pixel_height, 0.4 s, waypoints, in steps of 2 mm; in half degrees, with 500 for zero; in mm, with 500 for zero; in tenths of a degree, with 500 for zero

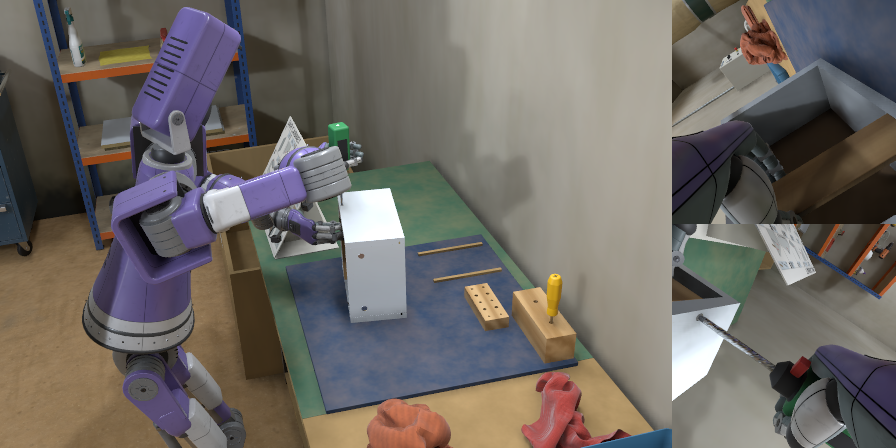R 7 793 1735, 96 8 27, -28 6 96, 0, tips 17 46 119, 20 59 121, 5 48 123, -12 58 120. L -48 988 1723, 97 8 22, -22 0 98, 34, tips 13 -21 124, 16 -70 124, 3 -71 125, -14 -71 121. Base. Camera 1999, -3 49 87, 100 6 0

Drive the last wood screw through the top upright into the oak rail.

R357150614500501499500t505535477i500494498m500487494r500500500 L341229505500501500485t505446471i505531488m501513497r500505499 B500500500
